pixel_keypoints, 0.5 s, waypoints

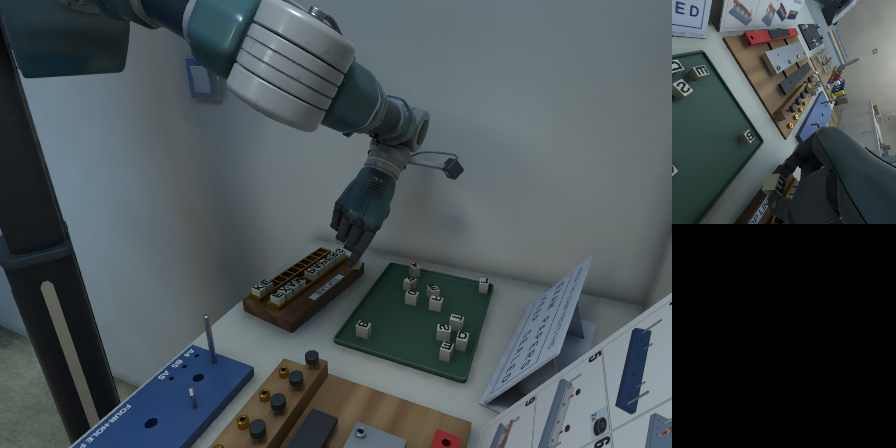R 31 51 698, -30 81 50, -30 42 -86, 6, tips 15 31 124, 16 61 125, 6 44 63, -10 41 57, -22 41 52. Base. Camera 439, -2 -91 -41

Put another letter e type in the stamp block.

R470444574450545513456551526t501512497i502489497m500500500r500500500l500501499 B500500500
